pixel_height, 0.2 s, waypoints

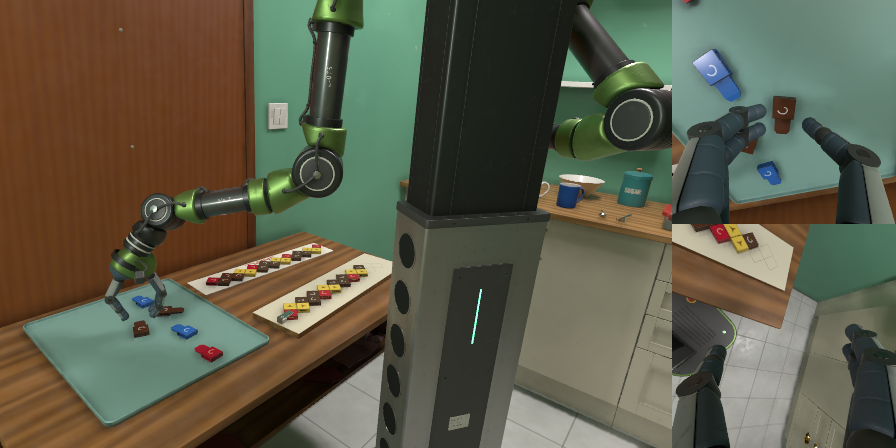R 332 325 1126, -17 83 53, 26 -49 84, 126, tips 0 -75 146, 12 74 147, -12 74 147. L -416 510 867, 0 100 0, -89 0 -45, 39, tips 0 29 145, 12 -28 147, -12 -27 147. Base. Camera 570, 1 31 95, 100 -5 0

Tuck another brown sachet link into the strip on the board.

R453212245500500500500i500500500m500500500 L139316045500500500499t500500500i500500500m500500500 B500500500
